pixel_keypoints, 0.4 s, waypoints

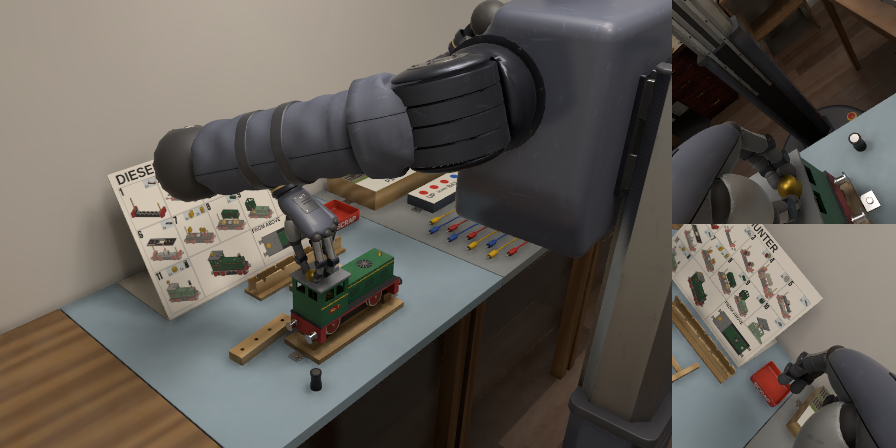R 182 -215 1318, 0 88 48, -93 -18 32, 78, tips 15 0 124, 24 93 126, 7 93 126, -10 40 66, -21 39 59. L -48 77 1133, -1 88 48, -77 -31 55, 14, tips 15 -42 123, 24 -73 125, 6 -70 125, -10 -40 59, -21 -40 54. Base. Camera 774, 0 -88 -48

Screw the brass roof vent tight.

R593252499614345499564335500t500499500i500500500m500500500r500500499l500500500 L473477496470566493479572500t501489495i499506499m500505499r500498496l500498497 B500500500
